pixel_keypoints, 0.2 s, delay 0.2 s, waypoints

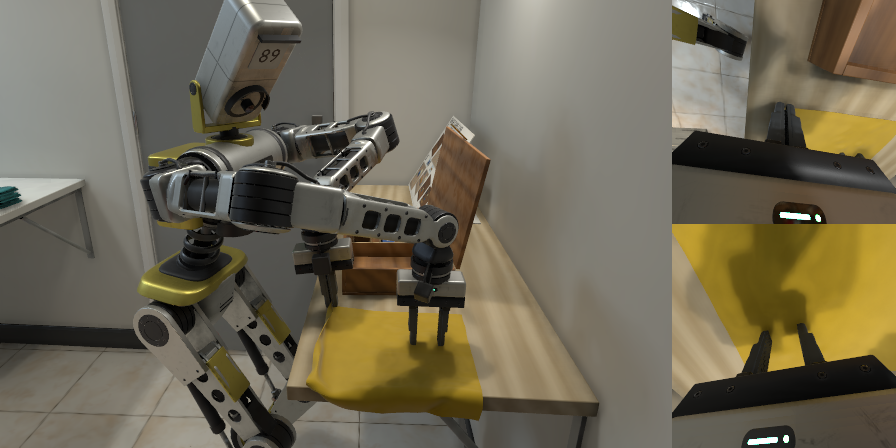R 161 200 841, 1 94 34, -100 -2 9, 37. L -9 152 949, 15 93 32, 98 -11 -13, 2. Base. Camera 1311, -1 -94 -34

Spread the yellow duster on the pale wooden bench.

R590564540602653538571651538 L484519535501599533485600535 B500500500
